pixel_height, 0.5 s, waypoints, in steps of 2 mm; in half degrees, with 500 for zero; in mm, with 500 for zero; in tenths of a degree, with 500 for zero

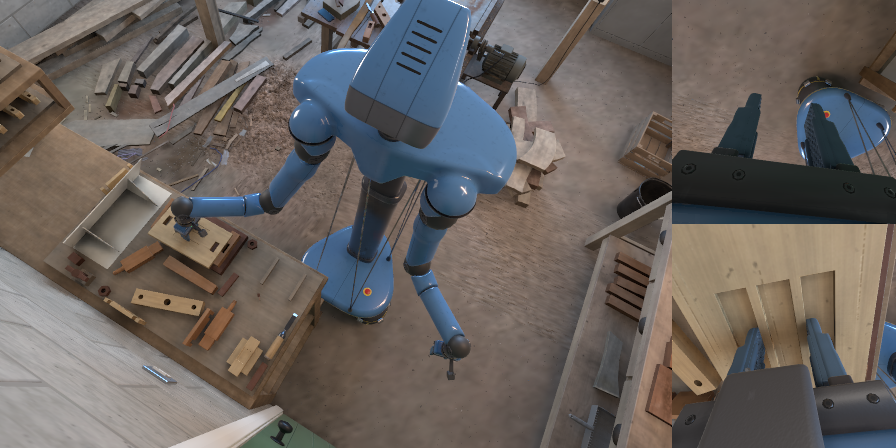R -512 1485 585, -15 99 -3, 45 10 89, 45. L 484 1569 133, 0 100 -1, -96 0 27, 45. Base. Camera 2443, 5 92 39, 100 -5 0

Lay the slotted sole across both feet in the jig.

R199231456503505484490 L438352437500500500500 B500500500
